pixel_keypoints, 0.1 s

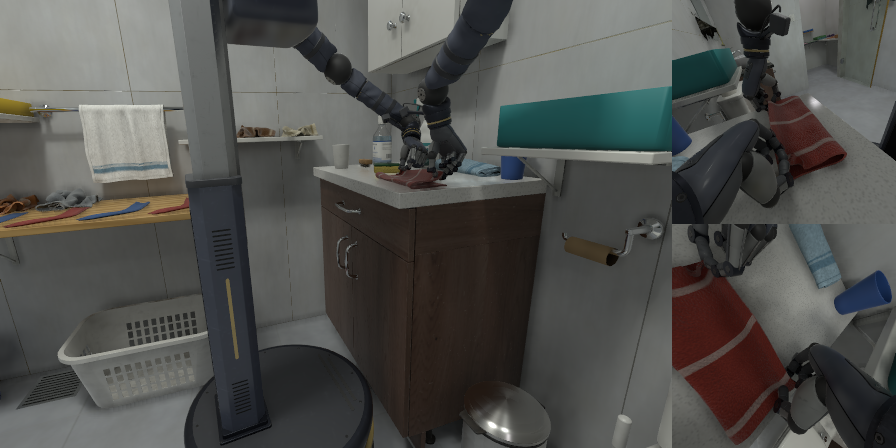R 267 -115 870, -22 97 -6, 78 21 58, 0, tips 18 36 106, 20 52 107, 6 45 63, -10 43 56, -22 42 51. L 218 -164 1056, -32 95 -4, -31 -7 95, 0, tips 18 -39 107, 19 -51 108, 7 -45 63, -10 -43 56, -22 -41 51. Base. Camera 1000, -3 -97 -26

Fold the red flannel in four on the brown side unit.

R610367500598431497604435504t499490501i497516500m500500508r500496507l501498507 L578370503564422508569422499t499512500i498483499m500502506r501503507l501503506
